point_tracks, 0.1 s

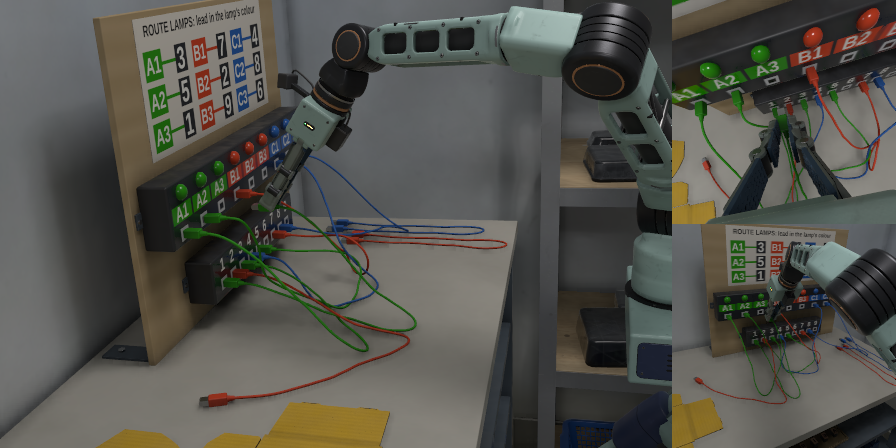R -100 -47 1272, -49 75 45, 30 -33 89, 14. Base. Camera 570, -7 -95 -32
0: (308.6, 134.8, 1.219)
1: (269.3, 197.2, 1.257)
2: (277.1, 190.9, 1.288)
base: (0.000, 0.000, 0.000)

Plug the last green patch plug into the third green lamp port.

0: (291.5, 134.3, 1.230)
1: (253.6, 195.0, 1.271)
2: (258.1, 191.4, 1.290)
